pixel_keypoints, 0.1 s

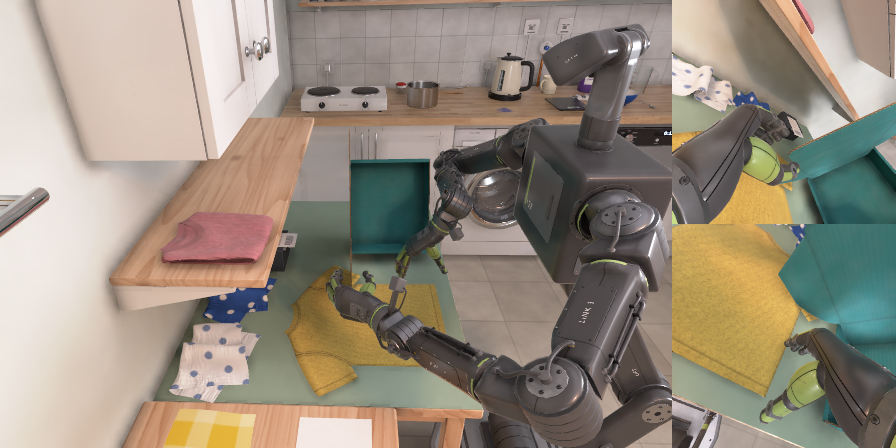R 239 134 1242, 18 85 50, -98 12 14, 96, tips 15 -12 123, 21 106 124, 4 106 125, -13 107 122, -28 104 102. L 38 116 1016, 5 -42 90, 100 0 -5, 42, tips 15 -18 125, 21 -75 125, 4 -75 126, -12 -75 122, -27 -78 109. Base. Camera 1625, -3 -86 -51

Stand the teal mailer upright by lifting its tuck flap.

R581517500t500500500m500500500r500501500 L515614523524568520507568520t500489500i500511500m500511500r500507500l500509500 B500500500
